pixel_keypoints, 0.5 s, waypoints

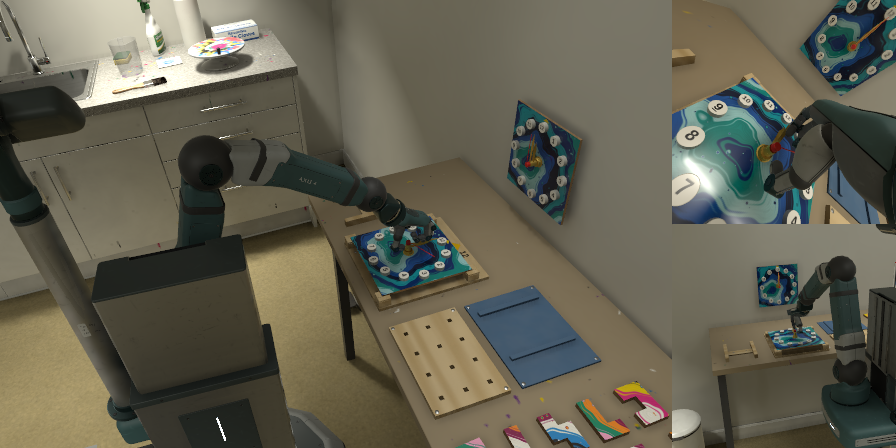R 193 55 1253, 10 78 61, 92 -30 23, 28, tips 15 15 108, 16 74 107, 6 43 73. Base. Camera 872, -9 -79 -61

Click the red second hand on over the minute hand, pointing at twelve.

R590480487585540491601532487t501503498i500502501m500500501 B500500500
